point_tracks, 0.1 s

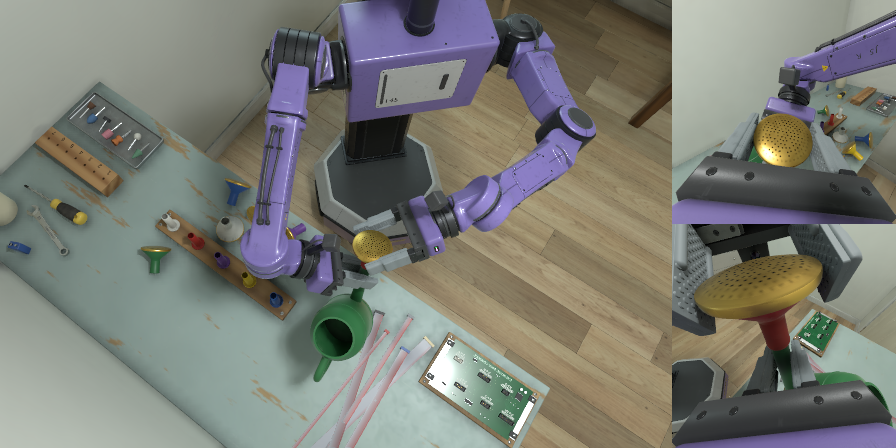R 60 97 891, 86 24 46, 9 80 -60, 22. L 54 42 813, -92 37 12, -23 -79 57, 68. Camera 1928, 1 -34 -94
0: (310.9, 261.2, 0.836)
1: (365.3, 265.1, 0.903)
2: (368.3, 284.1, 0.878)
10: (432.5, 221.9, 0.798)
11: (359.6, 227.1, 0.838)
12: (373.6, 269.1, 0.787)

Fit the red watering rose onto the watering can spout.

0: (310.5, 259.2, 0.829)
1: (366.5, 268.2, 0.889)
2: (368.0, 277.3, 0.876)
10: (433.3, 218.8, 0.791)
11: (360.8, 226.8, 0.830)
12: (373.3, 264.3, 0.785)
